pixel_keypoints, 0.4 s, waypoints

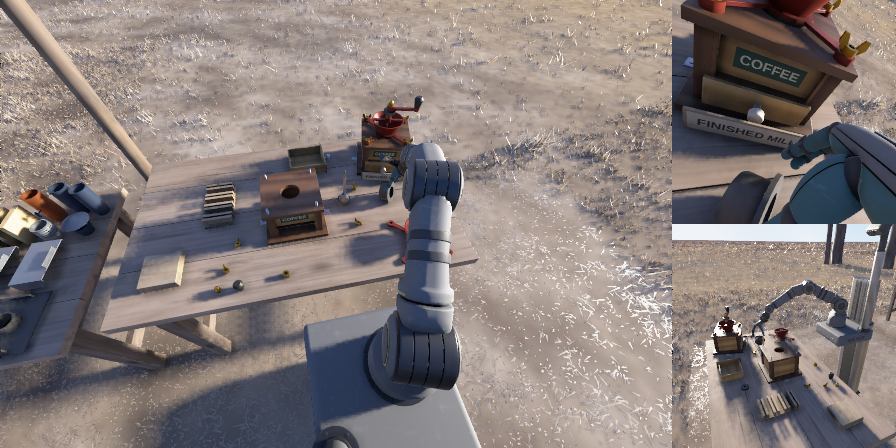R 203 -151 929, -32 57 76, 50 -58 64, 78, tips 13 -6 105, 18 85 106, 3 84 105. Base. Head -11 54. Camera 1526, 0 -58 -81

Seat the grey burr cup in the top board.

R565414541543460538553440536t500500500i500500500m500500500 B500500500 E500499
